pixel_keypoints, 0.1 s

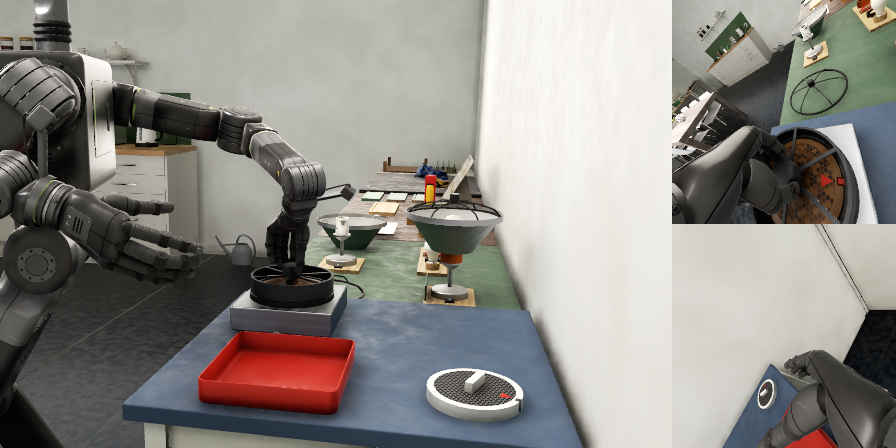R -205 7 829, 80 9 59, 48 50 -73, 96, tips 15 -12 123, 21 106 124, 4 106 125, -13 107 122, -28 104 102. L -88 90 1371, -1 98 18, 35 18 -92, 32, tips 17 -24 124, 21 -70 125, 4 -73 125, -13 -62 120, -28 -67 109. Base. Camera 461, 2 -98 -19

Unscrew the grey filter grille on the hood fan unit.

R247494500330474500356541500 L457478501464563510452558493t503467487i499520494m500511497r500500501l500500500 B500500500
